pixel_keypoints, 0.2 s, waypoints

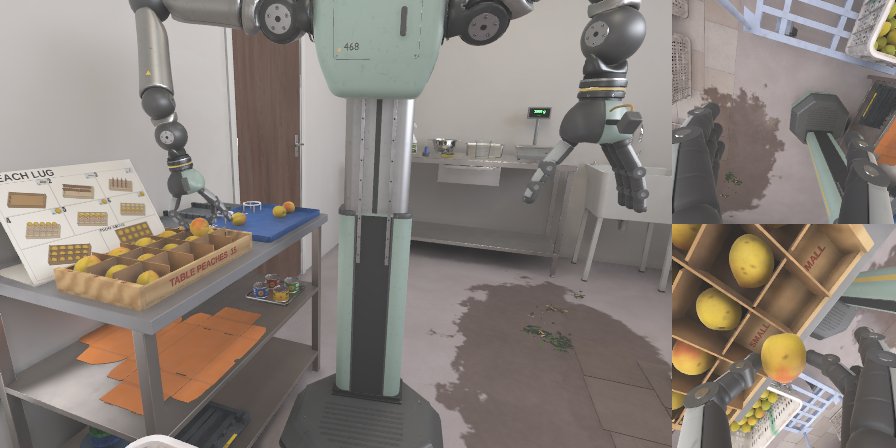R -371 -4 1043, 17 92 34, 92 -27 29, 43, tips 0 -32 145, 23 80 145, 0 29 146, -23 80 144. L 391 -44 617, -2 96 27, -98 -7 17, 126, tips 0 76 145, 23 -74 147, 0 -74 147, -23 -74 147. Base. Camera 421, 2 -96 -27

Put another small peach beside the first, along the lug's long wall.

R334437452339508456358500452t500513497i500500500m500480495r500500500 L757342500693454500792461500 B500500500
